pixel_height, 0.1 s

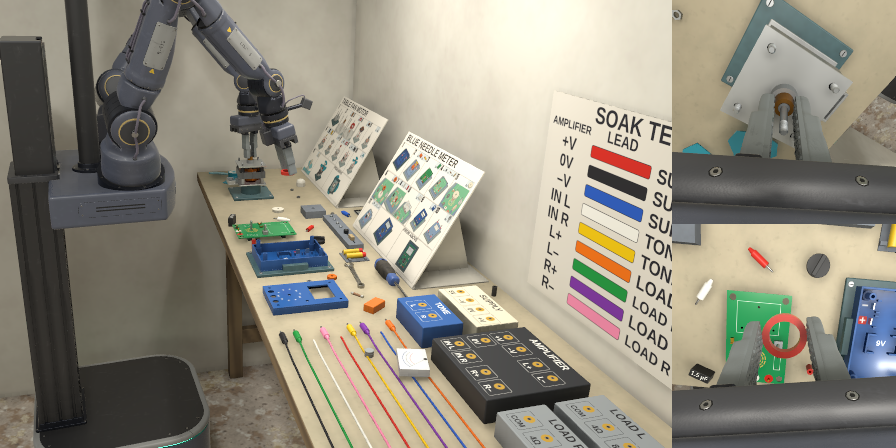R -105 453 1689, 24 96 13, 45 0 -89, 35. L -247 515 2070, 3 100 -1, -72 1 -70, 15. Base. Camera 646, 1 34 94, 100 -3 0

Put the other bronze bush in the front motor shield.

R288166193500500500466 L249154126501500501485 B500500500
